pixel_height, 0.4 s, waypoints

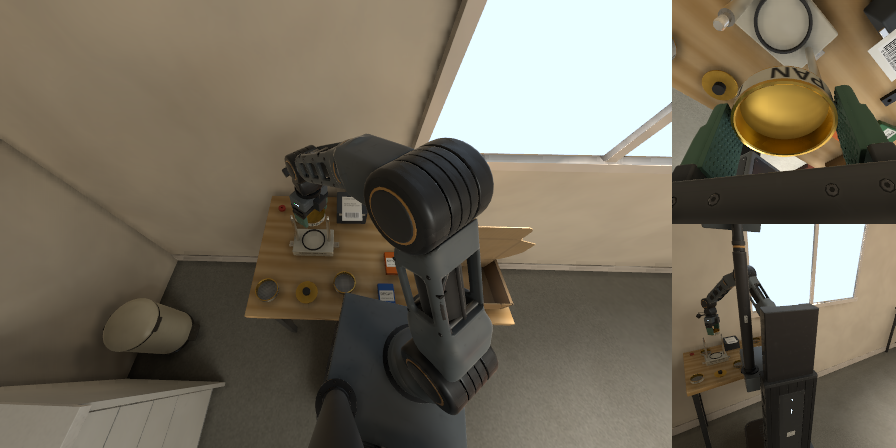R -72 549 389, 0 100 0, 61 0 79, 75. Base. Head 13 58. Camera 782, 0 85 53, 100 0 0

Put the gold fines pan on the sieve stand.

R309213209500503500491 B500500500
